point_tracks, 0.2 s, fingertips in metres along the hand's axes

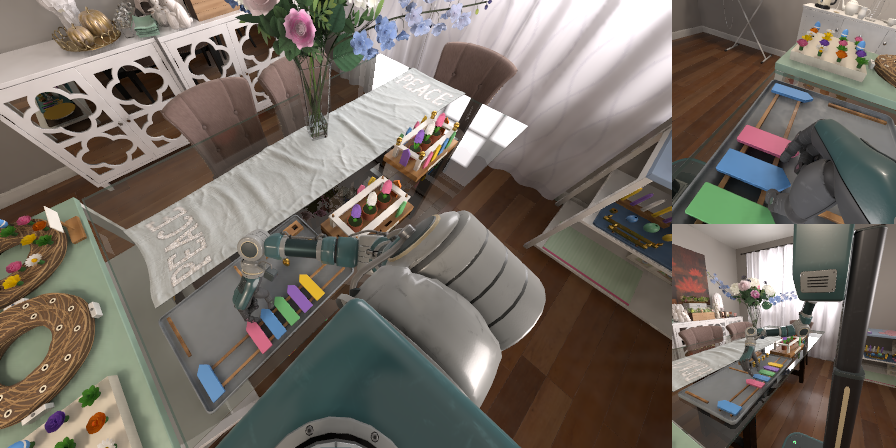R -219 263 671, 30 71 63, -71 61 -35, 22, tips 15 21 124, 15 73 126, 6 43 74, -10 40 66, -22 39 59. Base. Head -46 60. Camera 755, 0 -49 -87
0: (238.7, 289.7, 0.595)
1: (267.5, 305.5, 0.679)
2: (255.9, 316.1, 0.664)
3 thumb: (0.015, 0.021, 0.124)
4 index: (0.015, 0.073, 0.126)
5 middle: (0.006, 0.043, 0.074)
6 ring: (-0.010, 0.040, 0.066)
7 little: (-0.022, 0.039, 0.059)
base: (0.000, 0.000, 0.000)
head: (-0.803, 1.051)

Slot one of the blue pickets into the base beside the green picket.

0: (241.3, 291.8, 0.610)
1: (269.0, 306.8, 0.694)
2: (257.6, 317.2, 0.679)
6 ring: (-0.010, 0.041, 0.065)
